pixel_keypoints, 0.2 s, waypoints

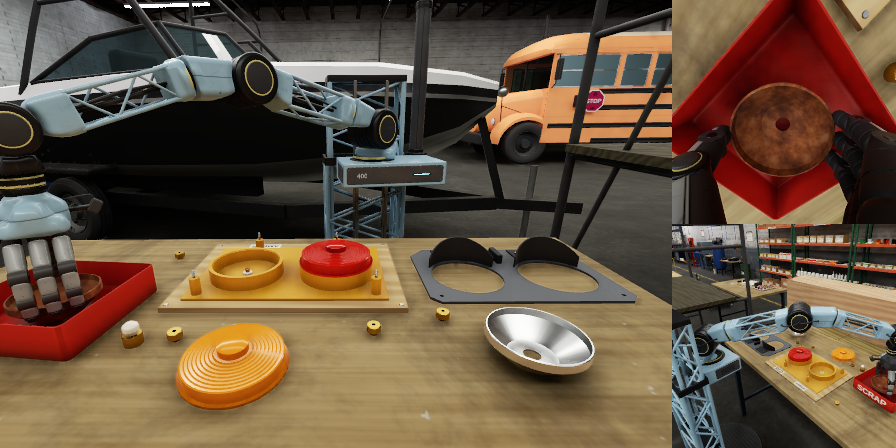R -516 115 613, 2 95 30, 62 22 -75, 135, tips 0 -82 176, 30 71 178, 0 76 178, -30 70 178. Base. Camera 341, -1 -95 -31

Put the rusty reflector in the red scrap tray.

R202506506221579496220621515t500518503i500492501m500487502r500492501 B500500500
